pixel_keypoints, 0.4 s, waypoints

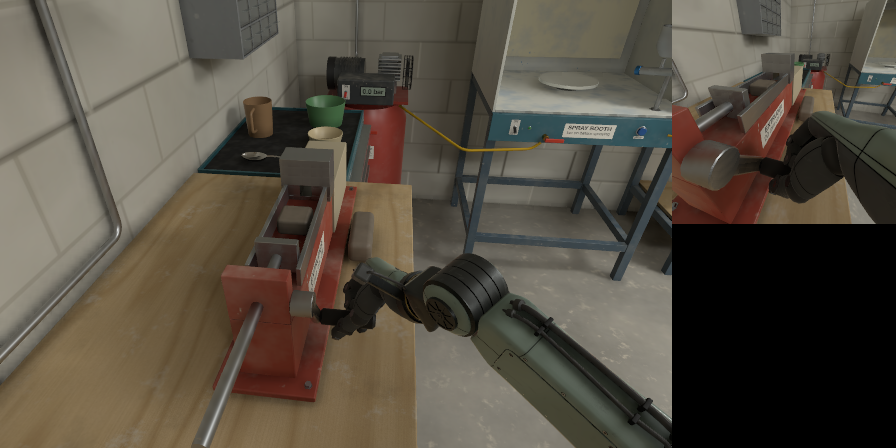R 11 148 678, -56 65 52, 13 -54 83, 0, tips 19 31 151, 25 39 89, 6 60 144, -15 53 135. Camera 565, -1 -83 -55

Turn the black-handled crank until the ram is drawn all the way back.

R557494477507574480508563480t504508497m500492498r500499499
